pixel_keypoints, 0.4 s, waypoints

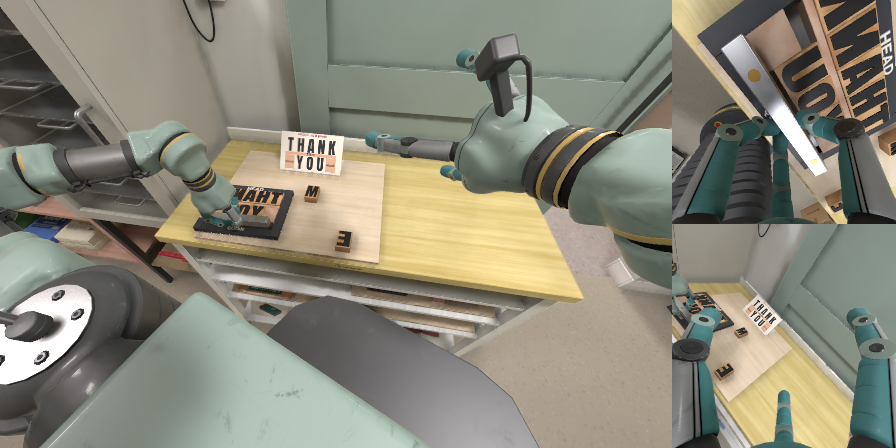R 125 -126 319, -34 -50 79, 93 -28 23, 142, tips 0 -82 147, 71 41 147, -71 41 147. L -270 -12 639, 6 52 85, 13 -85 51, 15, tips 0 23 147, 7 -9 143, -7 -9 143. Base. Camera 545, 0 -64 -77

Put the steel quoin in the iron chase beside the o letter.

R678392498 L370457480396493479393502491t500488495i498507498m502507497 B500500500
